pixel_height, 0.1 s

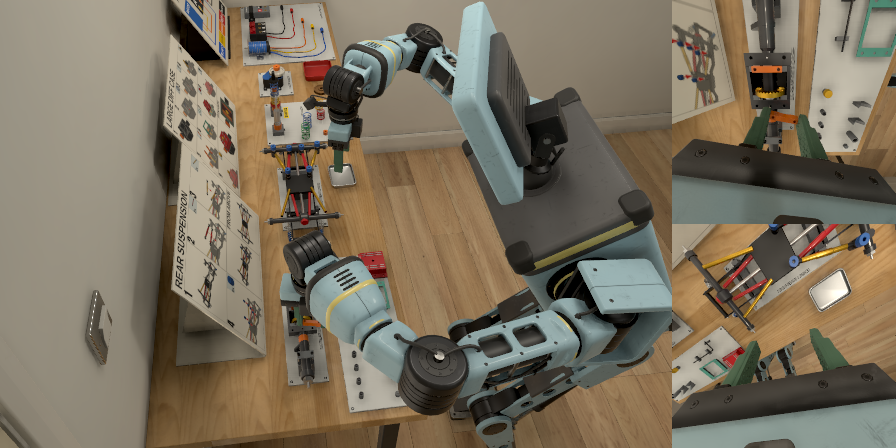R 18 973 1137, -1 100 0, 21 0 98, 70. L -45 1046 710, 1 100 0, 99 -1 -10, 37. Base. Camera 1147, 0 73 68, 100 0 0

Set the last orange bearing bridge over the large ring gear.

R341156175500500500500 L302315098501478501490 B500500500
